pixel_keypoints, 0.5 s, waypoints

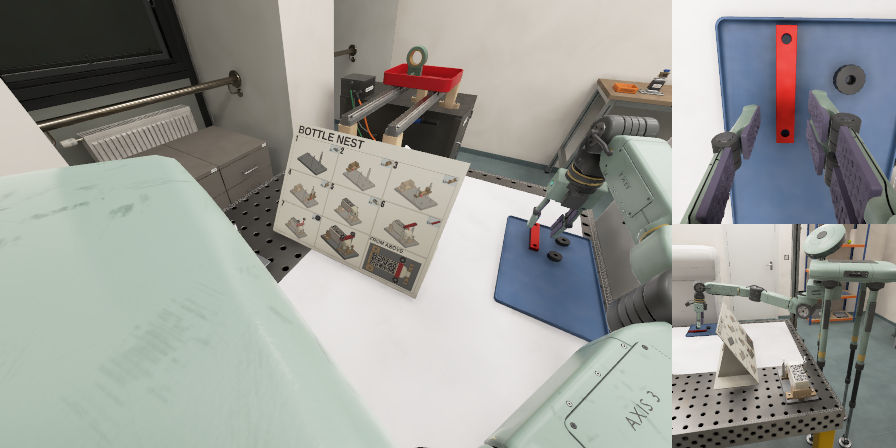R 536 1 640, 7 66 75, 85 35 -39, 40. Base. Head 52 41. Camera 493, 0 -75 -66

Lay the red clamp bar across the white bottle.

R727464547 B500500500
